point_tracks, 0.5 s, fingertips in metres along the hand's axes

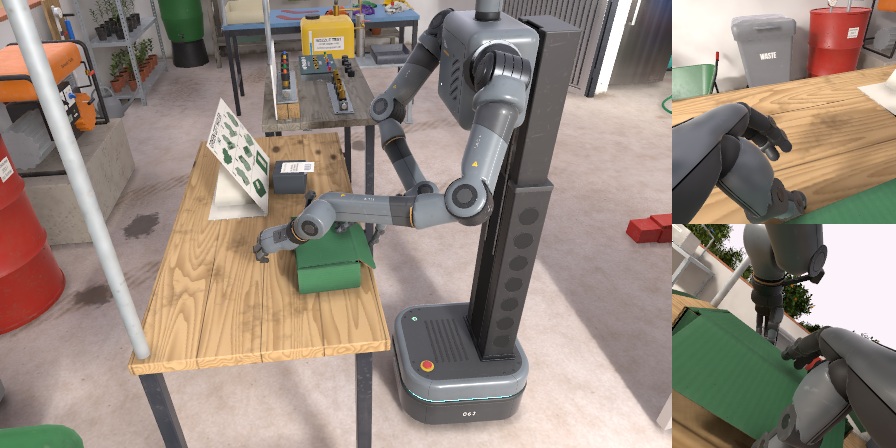R 57 32 1370, -56 73 39, -82 -41 -41, 96, tips 17 -8 122, 29 105 124, 6 105 125, -18 105 121. L -161 64 1332, -5 40 91, 99 -10 9, 47, tips 17 -15 123, 26 -78 125, 6 -79 125, -15 -78 121. Base. Camera 1655, -3 -83 -55
0: (380.9, 202.3, 1.323)
1: (371.6, 242.5, 1.393)
2: (338.5, 226.0, 1.346)
3 thumb: (0.017, -0.008, 0.122)
4 index: (0.029, 0.105, 0.124)
5 middle: (0.006, 0.105, 0.125)
6 ring: (-0.018, 0.105, 0.121)
10: (272.8, 229.4, 1.222)
11: (288.2, 245.2, 1.335)
12: (263.6, 247.9, 1.329)
13 thumb: (0.017, -0.015, 0.123)
14 index: (0.026, -0.078, 0.125)
15 middle: (0.006, -0.079, 0.125)
16 ring: (-0.015, -0.078, 0.121)
base: (0.000, 0.000, 0.000)

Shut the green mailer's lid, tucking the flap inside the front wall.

0: (380.2, 201.8, 1.322)
1: (370.7, 242.0, 1.391)
2: (337.9, 225.4, 1.345)
3 thumb: (0.018, -0.006, 0.122)
4 index: (0.029, 0.104, 0.124)
6 ring: (-0.018, 0.104, 0.121)
10: (273.5, 229.9, 1.223)
11: (289.5, 245.6, 1.336)
12: (263.6, 248.4, 1.329)
13 thumb: (0.016, -0.011, 0.123)
15 middle: (0.006, -0.078, 0.124)
16 ring: (-0.016, -0.079, 0.121)
